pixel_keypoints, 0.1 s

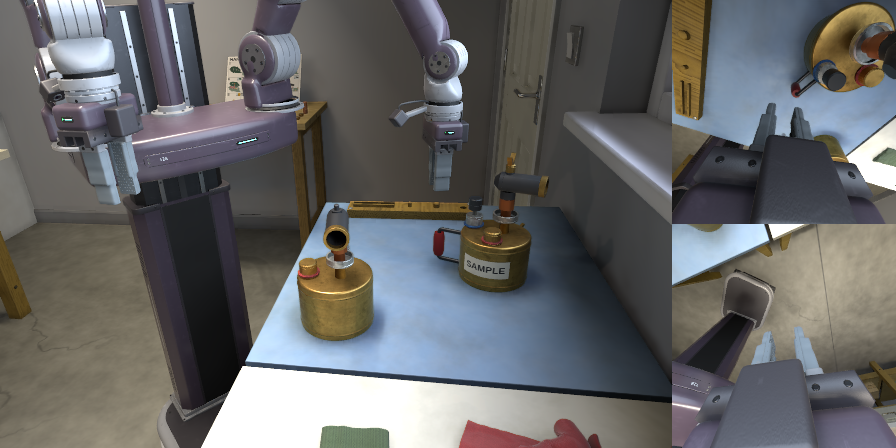R -299 -47 646, 6 91 41, -32 41 -85, 30. L 200 -83 913, 4 91 42, 8 42 -91, 24. Base. Camera 486, -5 -91 -42

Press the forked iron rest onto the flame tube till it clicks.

R260316500296439500270458500 L623350536623445535616434533 B500500500
